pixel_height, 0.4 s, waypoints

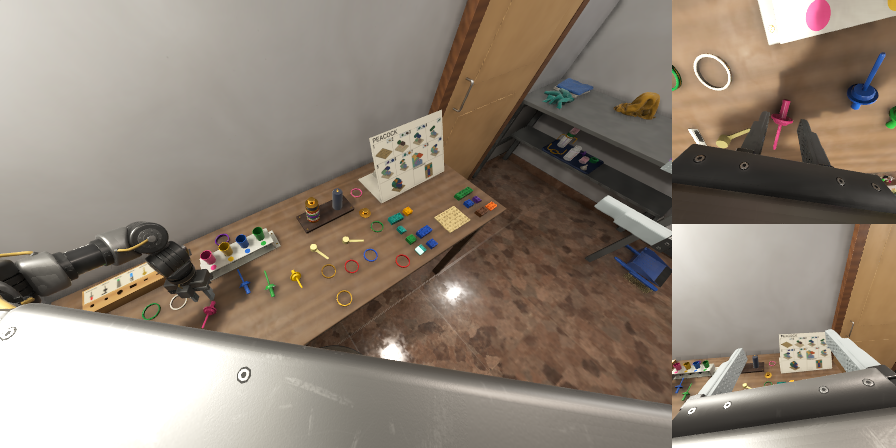R 441 231 227, -41 7 91, 88 -24 41, 110. L -435 740 226, 2 98 -17, 99 0 12, 40. Base. Head 8 55. Camera 816, 0 82 57, 100 0 0

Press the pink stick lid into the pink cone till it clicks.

R643186584 L205299055501501500500 B501500501 E499500
